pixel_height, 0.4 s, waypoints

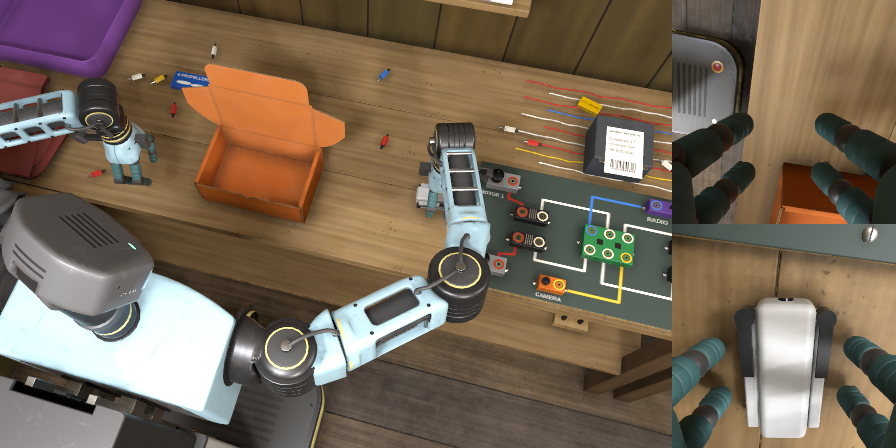R 179 1161 578, 0 100 0, -13 0 -99, 74, tips 18 -45 131, 19 45 131, -19 44 131, -19 -45 131. L -441 1054 598, 0 100 -1, 9 1 100, 38, tips 19 27 131, 19 -27 131, -19 -28 131, -19 27 131. Base. Camera 1181, -4 91 40, 100 4 0

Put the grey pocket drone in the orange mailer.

R438195018500500500493t500505500i500495500m500496500r500504500 L140167127500500500501t500500500i500499500m500500500r500500500 B500500500
